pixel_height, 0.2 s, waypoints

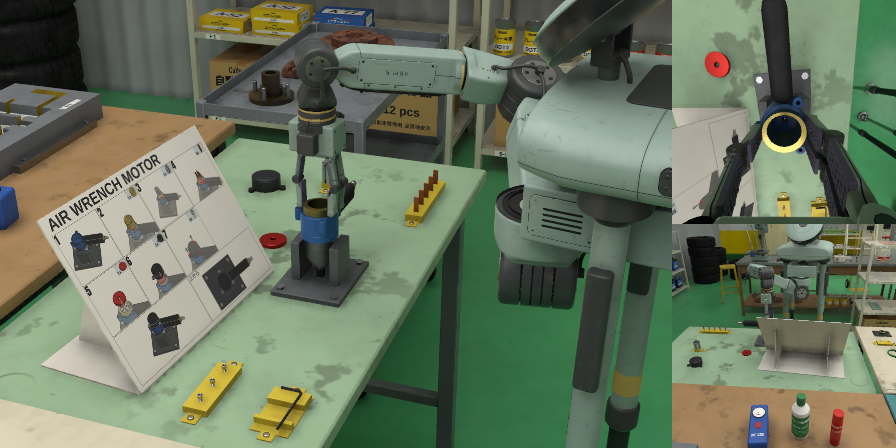R -41 744 1583, 0 100 -1, 90 0 -44, 53. Base. Camera 905, -1 45 89, 100 1 0

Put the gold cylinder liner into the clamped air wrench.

R318200159500500500488
